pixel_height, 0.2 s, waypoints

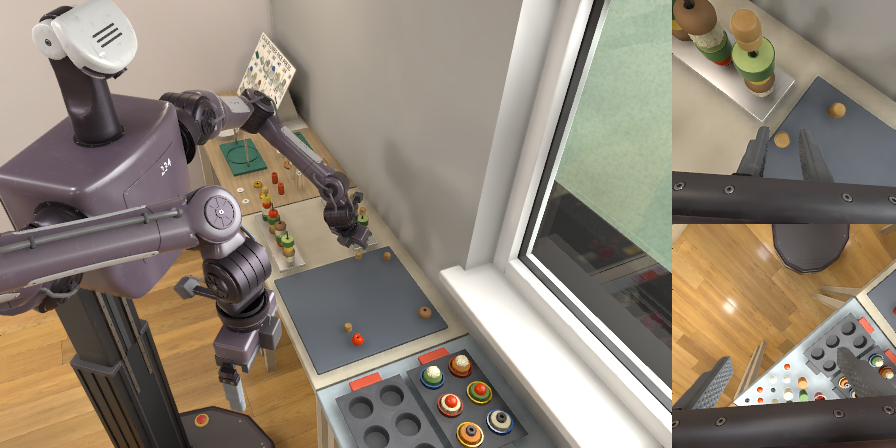R -123 687 477, 0 100 0, 27 0 96, 110. L 66 1092 1198, 29 87 41, 83 -1 -56, 30. Base. Camera 1166, 0 65 76, 100 0 0

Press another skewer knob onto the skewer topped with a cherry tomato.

R253368478 L358245062 B500500500
